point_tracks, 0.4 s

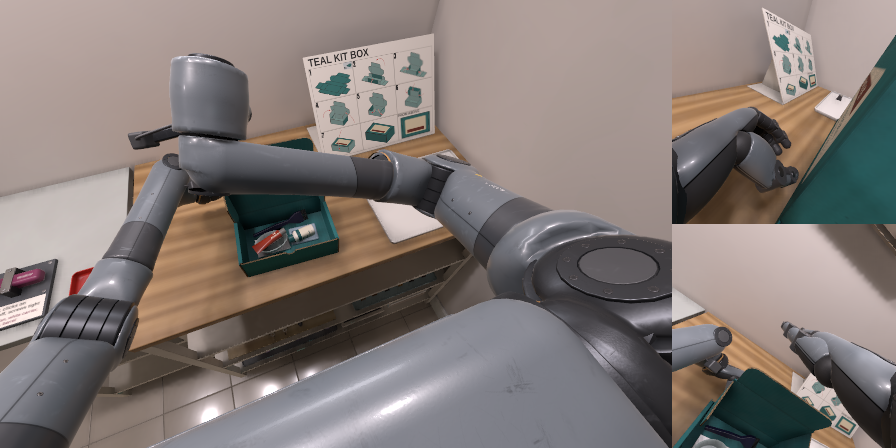R -189 -143 495, -7 38 92, -30 -89 35, 26, tips 61 102 75, 33 141 99, 6 148 107, -22 142 99. L -200 -58 748, 72 56 41, -32 79 -52, 29, tips 17 -24 124, 26 -69 125, 6 -69 125, -15 -70 121. Base. Camera 1498, 0 -55 -84
0: (206.3, 88.5, 0.384)
1: (232.9, 154.3, 0.487)
2: (228.6, 134.1, 0.503)
3: (0.061, 0.102, 0.075)
4: (0.033, 0.141, 0.099)
5: (0.006, 0.148, 0.107)
6: (-0.022, 0.142, 0.099)
10: (222.7, 174.2, 0.699)
11: (257.6, 208.7, 0.736)
12: (265.8, 195.3, 0.761)
13: (0.017, -0.024, 0.124)
14: (0.026, -0.069, 0.125)
15: (0.006, -0.069, 0.125)
16: (-0.015, -0.070, 0.121)
base: (0.000, 0.000, 0.000)

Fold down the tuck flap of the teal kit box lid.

0: (206.0, 104.6, 0.395)
1: (233.2, 169.6, 0.491)
2: (229.5, 149.8, 0.512)
3: (0.058, 0.103, 0.074)
4: (0.033, 0.144, 0.095)
5: (0.006, 0.152, 0.103)
6: (-0.022, 0.144, 0.097)
10: (222.8, 174.2, 0.699)
11: (257.6, 208.7, 0.736)
12: (265.8, 195.2, 0.761)
14: (0.026, -0.070, 0.124)
16: (-0.015, -0.070, 0.120)
